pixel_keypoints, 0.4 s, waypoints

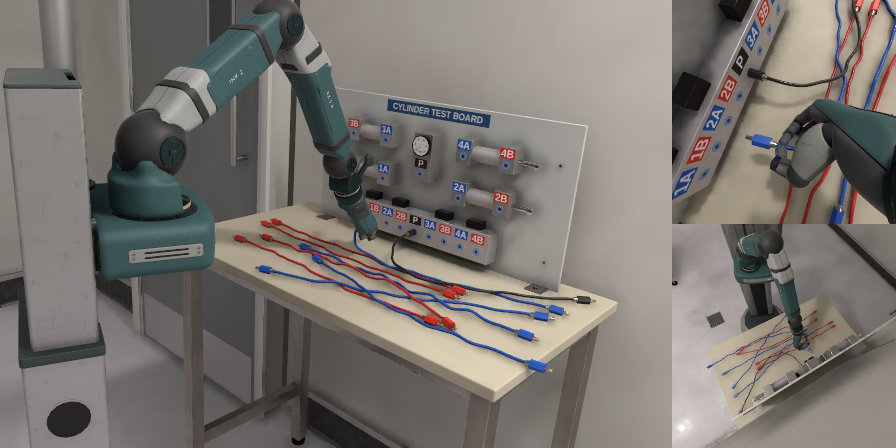R 60 15 1580, -10 33 94, 52 82 -23, 0, tips 18 35 106, 20 50 108, 7 45 62. Base. Camera 1396, 5 -95 -31

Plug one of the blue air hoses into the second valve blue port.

R539482515530500514534510514t503524484i505478481m500500500 B500500500
